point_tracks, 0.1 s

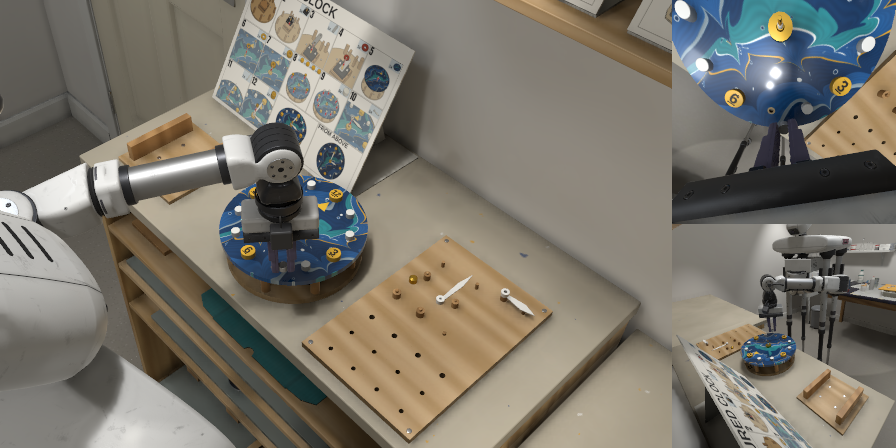R -83 61 1248, -1 71 71, 100 -6 7, 13. Base. Camera 1020, 2 -70 -72
0: (278.7, 206.7, 1.163)
1: (271.3, 262.8, 1.246)
2: (292.5, 261.4, 1.249)
base: (0.000, 0.000, 0.000)

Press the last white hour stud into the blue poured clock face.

0: (269.3, 198.3, 1.173)
1: (264.5, 254.0, 1.258)
2: (281.2, 253.0, 1.259)
